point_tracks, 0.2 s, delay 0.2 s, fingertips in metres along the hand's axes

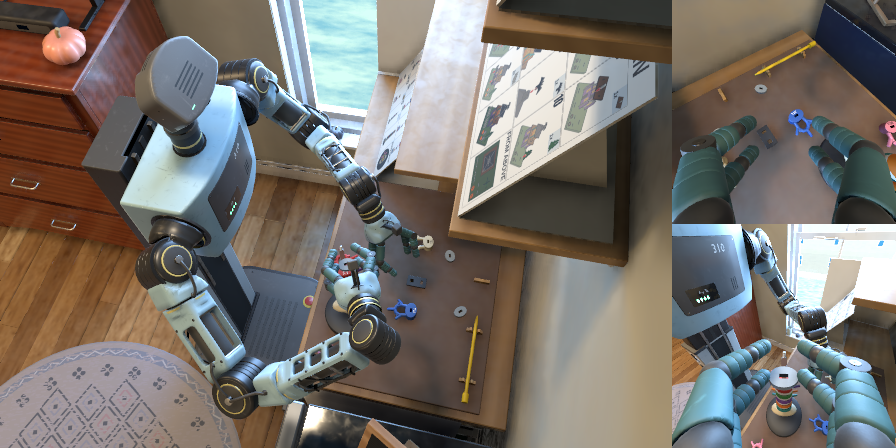R 20 69 1199, -21 -57 79, 96 -27 6, 26, tips 19 -21 131, 19 22 131, -19 22 131, -19 -23 132. L 155 88 1473, 48 79 39, -76 60 -27, 57, tips 19 37 131, 19 -36 131, -19 -36 131, -19 36 131. Base. Camera 2257, -8 -50 -87
0: (359.7, 298.7, 1.104)
1: (333.7, 261.2, 1.198)
2: (356.2, 254.8, 1.201)
3 thumb: (0.019, -0.021, 0.131)
4 index: (0.019, 0.022, 0.131)
5 middle: (-0.019, 0.022, 0.131)
6 ring: (-0.019, -0.023, 0.132)
10: (376.5, 220.2, 1.426)
11: (387.3, 269.0, 1.462)
12: (410.4, 249.6, 1.483)
13 thumb: (0.019, 0.037, 0.131)
14 index: (0.019, -0.036, 0.131)
15 middle: (-0.019, -0.036, 0.131)
16 ring: (-0.019, 0.036, 0.131)
base: (0.000, 0.000, 0.000)

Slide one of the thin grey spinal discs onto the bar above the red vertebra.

0: (356.1, 289.4, 1.118)
1: (331.4, 252.7, 1.212)
2: (353.8, 246.6, 1.214)
5 middle: (-0.019, 0.008, 0.127)
6 ring: (-0.019, -0.006, 0.126)
10: (376.4, 220.2, 1.426)
11: (387.2, 269.0, 1.462)
12: (410.4, 249.6, 1.483)
14 index: (0.019, -0.037, 0.131)
